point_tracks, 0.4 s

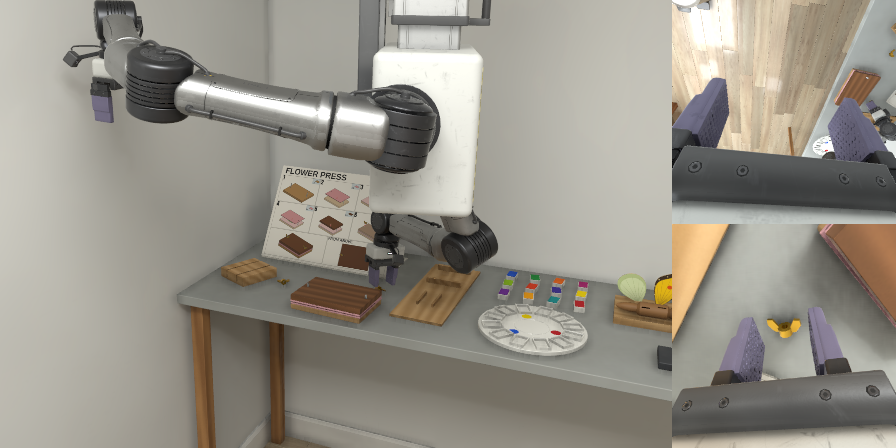R 128 155 1934, -8 96 27, -90 5 -44, 43. L -424 -225 1385, -4 93 37, 40 -32 86, 94. Base. Camera 774, 1 -95 -30
0: (385.5, 237.6, 1.901)
1: (391.1, 278.0, 1.948)
2: (371.3, 280.0, 1.920)
10: (116.7, 47.7, 1.341)
11: (139.5, 104.5, 1.434)
12: (101.4, 115.0, 1.336)
base: (0.000, 0.000, 0.000)

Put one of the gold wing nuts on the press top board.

0: (385.3, 245.4, 1.908)
1: (390.8, 285.4, 1.955)
2: (371.2, 287.5, 1.927)
10: (116.7, 47.8, 1.341)
11: (139.5, 104.6, 1.434)
12: (101.5, 115.1, 1.336)
